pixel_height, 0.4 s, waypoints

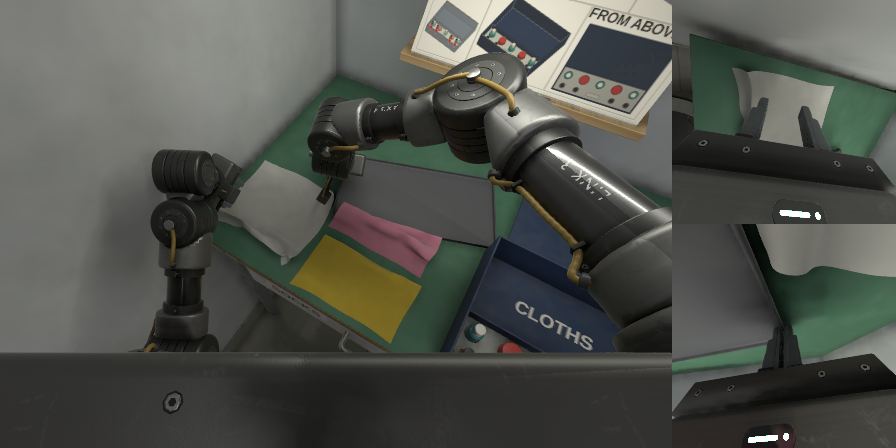R 22 624 537, 13 79 60, -98 0 21, 3. L -234 580 416, 3 89 45, 48 -41 78, 43. Base. Head 0 60. Camera 647, 0 87 50, 100 0 0

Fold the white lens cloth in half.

R348159024500505500497 L231192068 B500500500 E501500
